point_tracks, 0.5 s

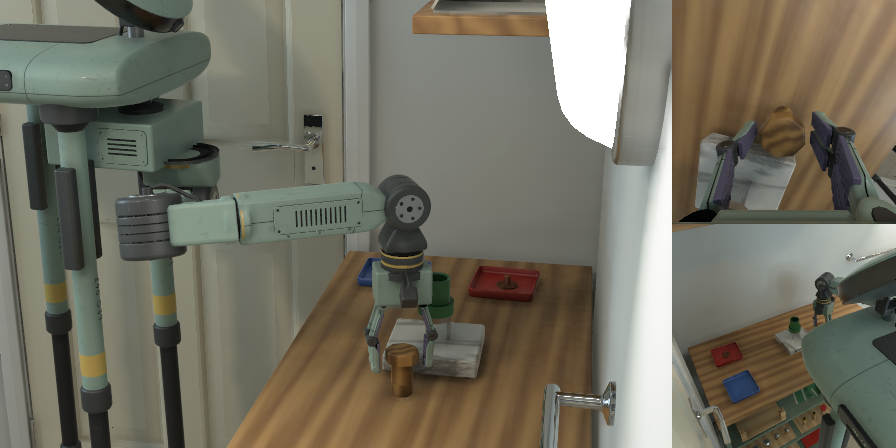R 99 201 1652, 1 95 31, -100 3 -7, 68. Base. Camera 776, -1 -95 -32
0: (400.9, 281.9, 1.615)
1: (428.8, 354.3, 1.656)
2: (371.4, 356.7, 1.649)
base: (0.000, 0.000, 0.000)

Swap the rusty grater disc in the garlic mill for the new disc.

0: (401.1, 281.4, 1.615)
1: (419.2, 354.2, 1.655)
2: (381.4, 355.8, 1.650)
